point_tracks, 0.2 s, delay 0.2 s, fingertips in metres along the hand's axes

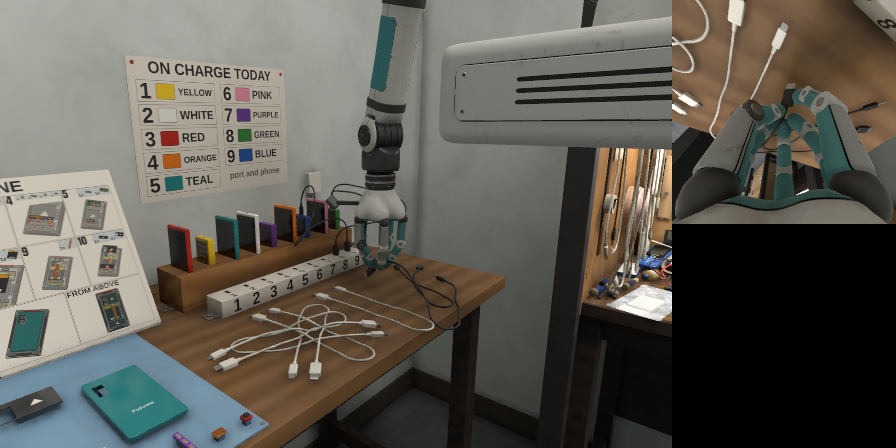R 88 74 917, 1 97 23, 92 -10 37, 8, tips 0 -11 146, 29 -10 152, 7 9 146, -7 10 147, -11 -4 149. Base. Camera 354, -1 -97 -23
0: (378.9, 201.6, 0.889)
1: (372.3, 260.3, 0.912)
2: (384.2, 258.6, 0.922)
3 thumb: (0.000, -0.011, 0.146)
4 index: (0.029, -0.010, 0.152)
5 middle: (0.007, 0.009, 0.146)
6 ring: (-0.007, 0.010, 0.147)
7 little: (-0.011, -0.004, 0.149)
base: (0.000, 0.000, 0.000)

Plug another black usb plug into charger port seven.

0: (378.9, 201.6, 0.889)
1: (372.6, 260.2, 0.912)
2: (384.0, 258.6, 0.922)
3 thumb: (0.000, -0.012, 0.146)
4 index: (0.015, -0.005, 0.149)
5 middle: (0.006, 0.010, 0.147)
6 ring: (-0.006, 0.008, 0.146)
7 little: (-0.007, -0.003, 0.147)
